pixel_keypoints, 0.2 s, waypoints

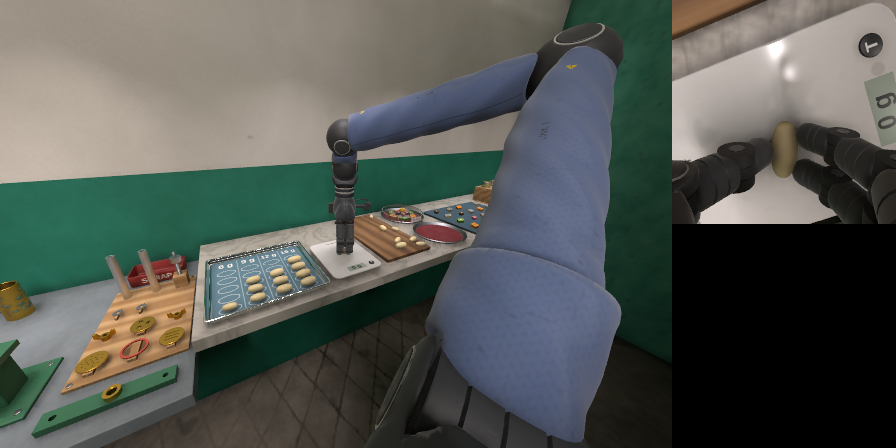R 25 75 755, 0 93 38, 5 38 -92, 15, tips 0 -19 177, 15 18 178, -15 18 178. Base. Head -56 22. Camera 406, 0 -92 -38

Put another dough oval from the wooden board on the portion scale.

R507482501506529495507534507t500501500i500499500m500499500
